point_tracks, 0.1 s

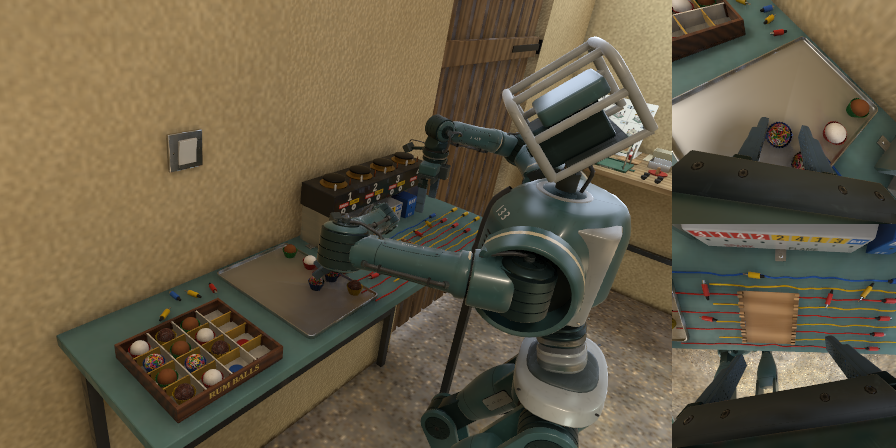R 254 -66 1416, -9 89 45, 45 -37 81, 110. L -43 111 1258, -74 59 33, 3 -46 89, 43. Base. Camera 731, 10 -89 -45
0: (433.1, 159.2, 1.362)
1: (418.1, 207.4, 1.363)
2: (432.1, 192.0, 1.469)
10: (353.8, 239.6, 1.218)
11: (318.5, 260.7, 1.286)
12: (317.0, 274.3, 1.230)
base: (0.000, 0.000, 0.000)

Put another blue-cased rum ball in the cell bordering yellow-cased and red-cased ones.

10: (353.4, 240.5, 1.219)
11: (318.1, 261.6, 1.286)
12: (316.6, 275.2, 1.231)
